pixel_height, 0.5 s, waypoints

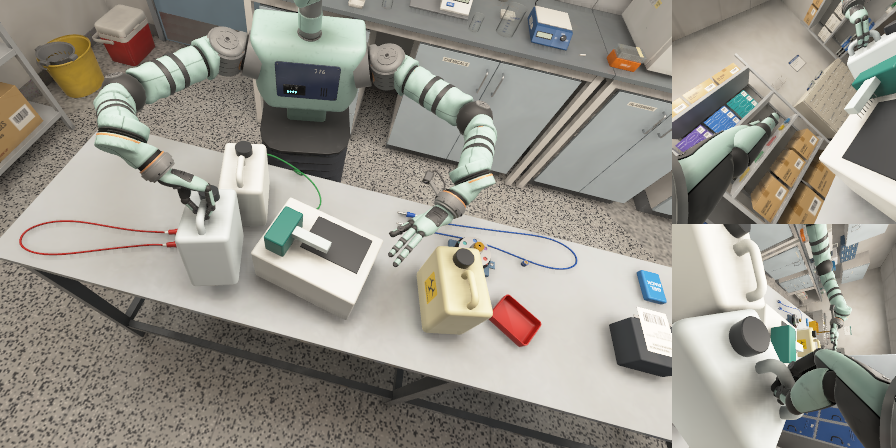R -221 627 388, 10 86 -50, 98 0 18, 0, tips 15 44 100, 20 46 104, 5 40 102. L 218 626 334, -31 89 -33, 59 45 67, 25, tips 47 -87 62, 23 -121 81, 4 -129 86. Base. Camera 853, 9 85 52, 99 -11 0

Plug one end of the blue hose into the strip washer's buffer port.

R191206234501505500501t506532473i495478488m498486489 L405247228500500500501t499500500i500500500m499500499 B500500500
